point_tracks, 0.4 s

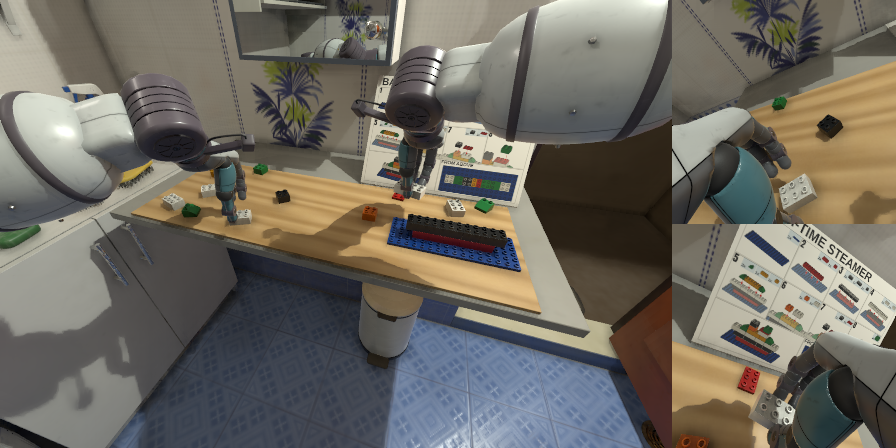R 174 -87 595, 3 77 64, 58 -54 61, 25, tips 22 35 153, 34 80 154, 9 80 154. L -225 -46 581, -1 76 65, 16 64 -75, 58, tips 21 -18 153, 33 -97 155, 9 -97 155. Base. Head 11 38. Camera 389, 0 -79 -61
0: (421.4, 131.9, 0.518)
1: (407.7, 188.9, 0.581)
2: (415.7, 180.0, 0.609)
3: (0.022, 0.035, 0.153)
4: (0.034, 0.080, 0.154)
5: (0.009, 0.080, 0.154)
10: (218.0, 151.5, 0.503)
11: (230.8, 213.2, 0.552)
12: (235.2, 192.4, 0.610)
13: (0.021, -0.018, 0.153)
14: (0.033, -0.097, 0.155)
15: (0.009, -0.097, 0.155)
base: (0.000, 0.000, 0.000)
head: (0.198, 0.660)

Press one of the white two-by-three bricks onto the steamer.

0: (434.4, 137.5, 0.456)
1: (420.0, 199.2, 0.522)
2: (421.7, 191.2, 0.544)
3: (0.026, 0.068, 0.140)
4: (0.031, 0.062, 0.148)
5: (0.008, 0.062, 0.147)
10: (218.3, 151.4, 0.502)
11: (231.0, 213.1, 0.552)
12: (235.4, 192.4, 0.610)
13: (0.022, -0.018, 0.153)
